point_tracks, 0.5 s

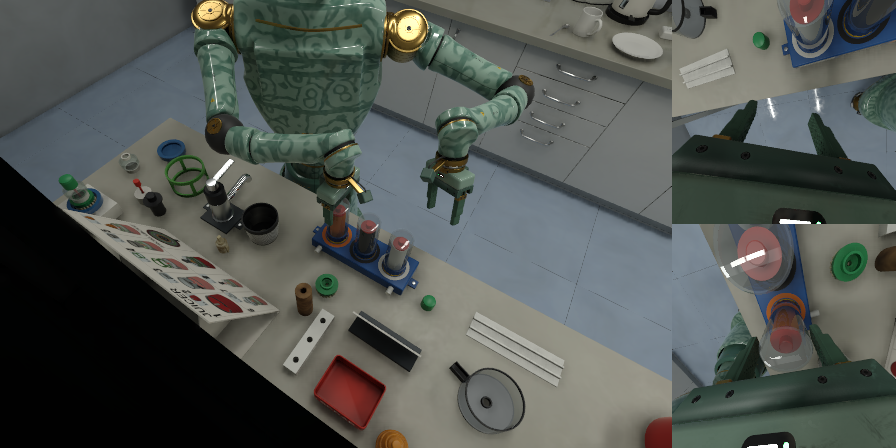R 5 -35 940, -1 56 83, -57 67 -46, 69. L 259 -31 905, 3 80 59, -49 -51 71, 72. Base. Camera 898, 3 -57 -82
0: (337.9, 177.4, 0.840)
1: (347.0, 197.5, 0.960)
2: (326.7, 220.9, 0.919)
10: (449.0, 166.0, 0.834)
11: (429.1, 201.4, 0.938)
12: (455.4, 219.8, 0.872)
base: (0.000, 0.000, 0.000)

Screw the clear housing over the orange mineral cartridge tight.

0: (338.1, 177.4, 0.841)
1: (331.4, 195.6, 0.964)
2: (343.0, 222.9, 0.917)
10: (449.1, 166.0, 0.834)
11: (429.2, 201.5, 0.938)
12: (455.5, 219.8, 0.872)
